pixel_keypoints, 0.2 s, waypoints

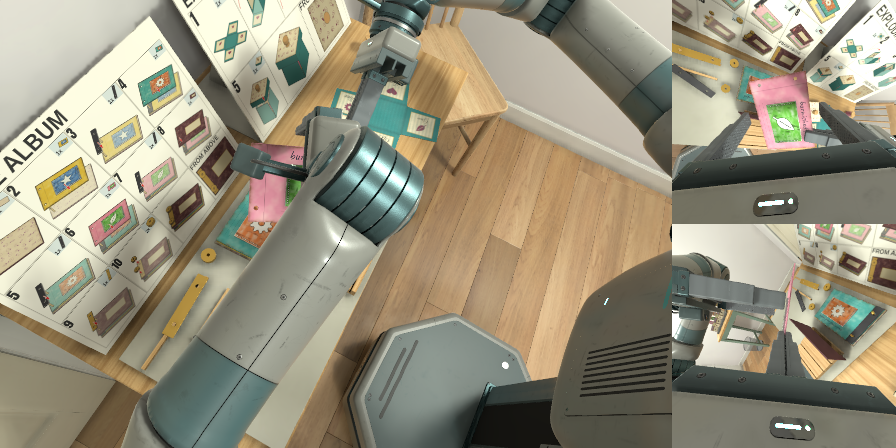R 10 -99 606, -39 91 15, -22 -25 94, 1. L -47 -55 572, -27 -10 96, 10 -99 -8, 128. Base. Camera 732, 13 -42 -90

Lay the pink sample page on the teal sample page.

R527276536495390510493392518 L485441499469357499460520499 B500499500
